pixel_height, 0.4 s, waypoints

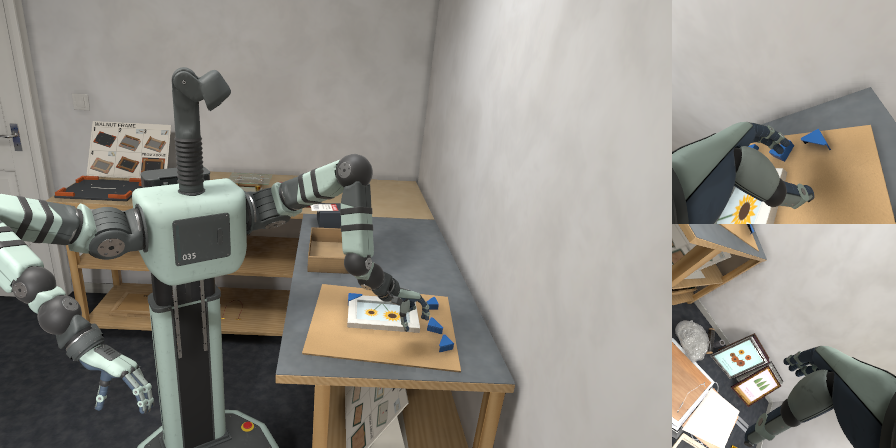R -357 672 716, 14 94 -33, 98 -18 -10, 81, tips 13 -10 103, 18 89 104, 3 90 105, -11 90 102. L 255 745 1143, 30 94 -13, -79 17 -59, 55, tips 13 -5 105, 20 -73 105, 5 -73 105, -9 -34 55. Base. Camera 831, 2 38 92, 100 -5 0

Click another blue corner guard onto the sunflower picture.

R123403159500500500500 L435324078520567506501t500500500i500500500r500500500 B500500500
